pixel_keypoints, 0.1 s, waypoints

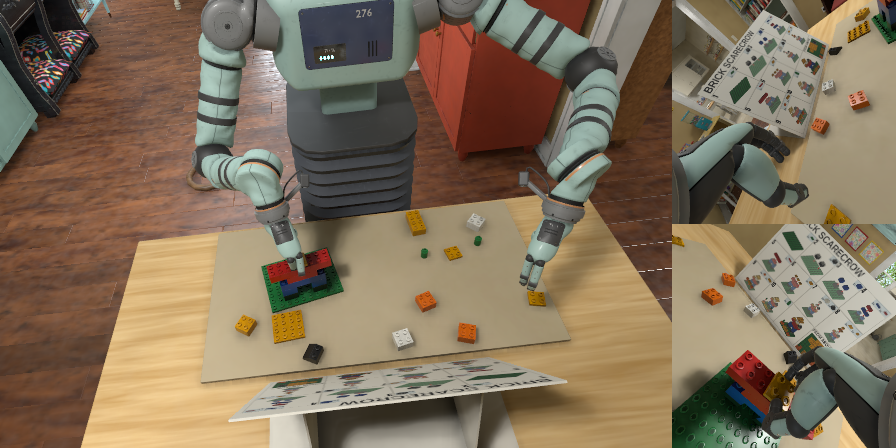R -77 78 880, 12 55 83, 29 78 -56, 16, tips 14 19 90, 15 58 91, 5 37 55. L 355 86 793, 12 65 75, 50 -69 52, 40, tips 13 -13 104, 18 -65 105, 4 -65 105. Base. Camera 1594, -8 -66 -75

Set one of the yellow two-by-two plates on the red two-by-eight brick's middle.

R449509501460550496463563505t500503499i500496499m500500500 L724496515710542514698579513t500501500i500500500m500500500 B501500500
